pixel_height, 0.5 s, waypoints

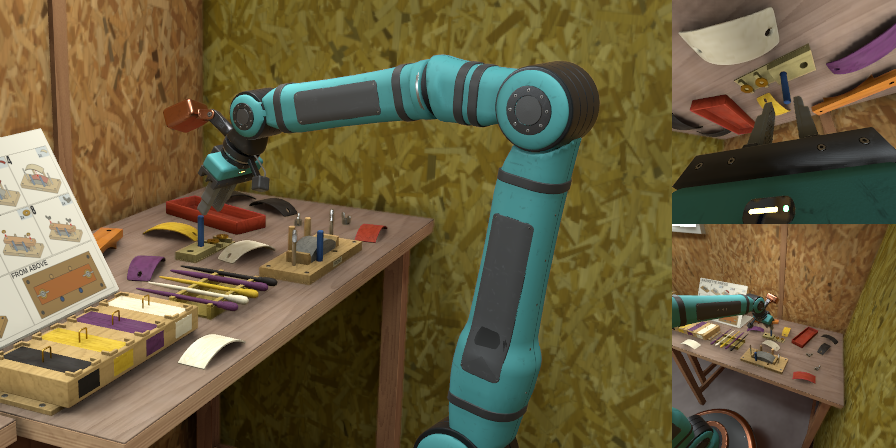R -218 491 1854, -42 85 33, -61 1 -79, 28. Camera 590, 1 27 96, 100 -3 0

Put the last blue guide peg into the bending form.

R200220064499499501500
